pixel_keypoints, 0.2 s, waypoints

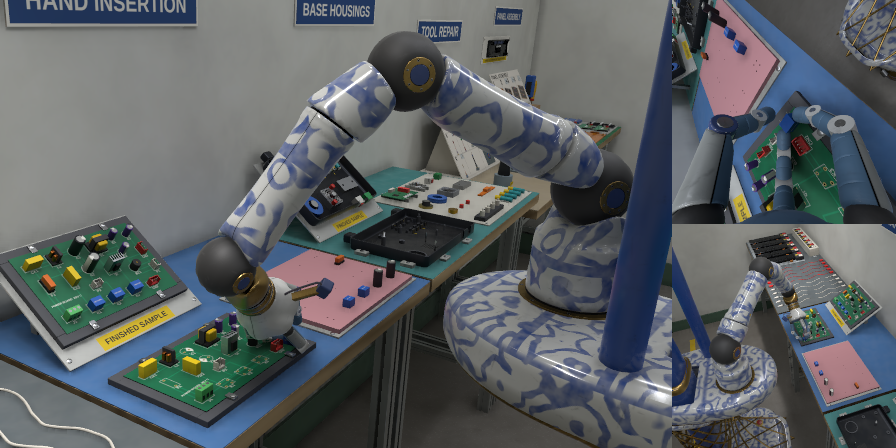R -70 166 1050, 26 45 85, -32 87 -37, 24, tips 0 -20 147, 17 10 147, -18 10 147. Base. Camera 510, 5 -95 -31

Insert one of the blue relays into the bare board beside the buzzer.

R427618500458641499450676501t500502500i498498500m502499500 B500500500
